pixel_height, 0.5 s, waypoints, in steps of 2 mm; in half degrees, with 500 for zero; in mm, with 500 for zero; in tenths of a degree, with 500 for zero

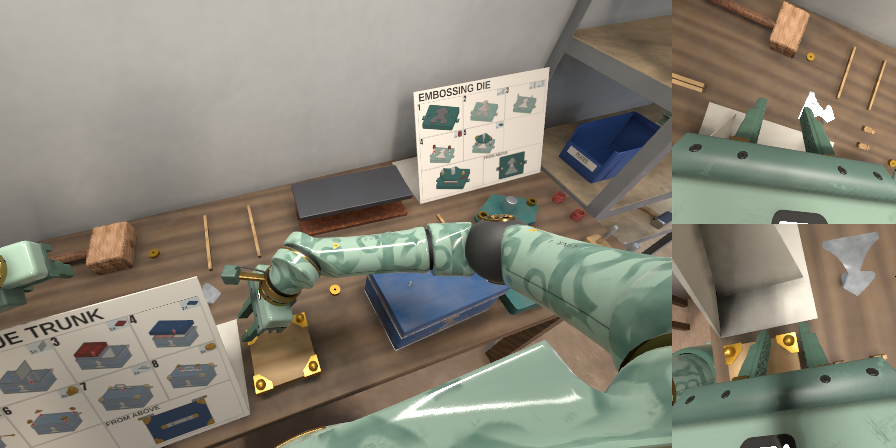R -171 596 227, -56 81 -19, -32 0 95, 37. L -445 430 236, -21 87 44, 90 0 44, 44. Base. Camera 1502, 0 78 62, 100 0 0

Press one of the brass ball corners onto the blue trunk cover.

R250330433500501500500 L043277536 B500500500
